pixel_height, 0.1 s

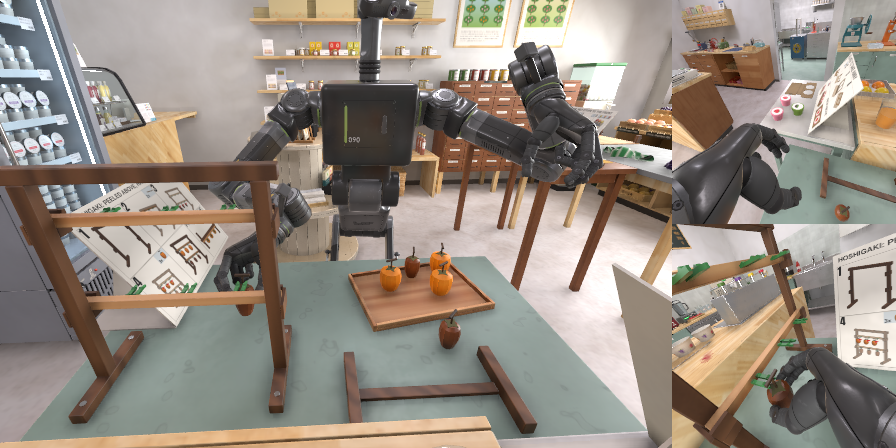R -174 360 466, 14 55 -82, -98 -1 -18, 32, tips 14 22 124, 24 68 125, 6 70 125, -10 43 56, -22 42 51. L 365 150 515, -38 86 -33, -65 0 76, 51, tips 15 -14 125, 24 -80 125, 6 -80 126, -10 -40 66, -21 -39 59. Base. Camera 491, 0 43 90, 100 1 0

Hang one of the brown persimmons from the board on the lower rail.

R241297130500500500485t501515497i499492498m500493498r500500500l500500500 L548173342500500500501t500500500i500500500r500500500l500500500 B500500500
